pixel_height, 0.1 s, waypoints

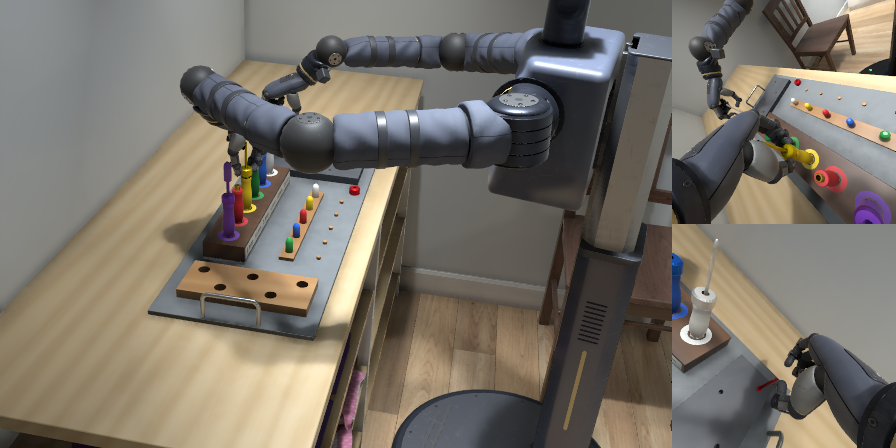R -110 753 1775, -12 99 -1, -99 -12 -6, 13, tips 18 27 106, 17 67 108, 6 43 74, -10 40 66, -22 39 60. L -149 711 1455, -3 100 1, -63 -1 -78, 20, tips 13 -30 124, 24 -64 126, 6 -64 126, -10 -42 56, -22 -42 51. Base. Camera 854, 2 50 87, 100 -5 0

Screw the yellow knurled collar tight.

R274125101500500500501t500500500i500500500m500500500r500500500l500500500 L245167143501428501504t501501500i500498500m500498500r500500500l501501501 B500500500
